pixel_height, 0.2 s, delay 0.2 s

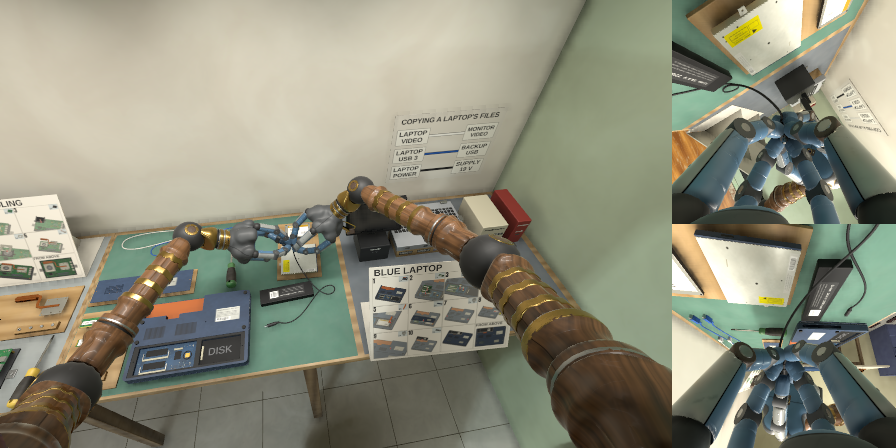R -124 795 638, -70 70 -17, -31 -51 -80, 4, tips 0 -10 176, 13 -1 178, 3 13 177, -13 -2 178. L -161 780 627, 85 46 26, -37 17 92, 5, tips 0 13 177, 13 0 177, 0 -12 176, -12 0 177. Base. Camera 952, 0 73 68, 100 0 0

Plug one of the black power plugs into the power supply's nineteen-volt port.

R297245157500500500496t500504498i492501495m498492496r509502495 L285244172500500500504t500503500i503500500m500497500r498500500
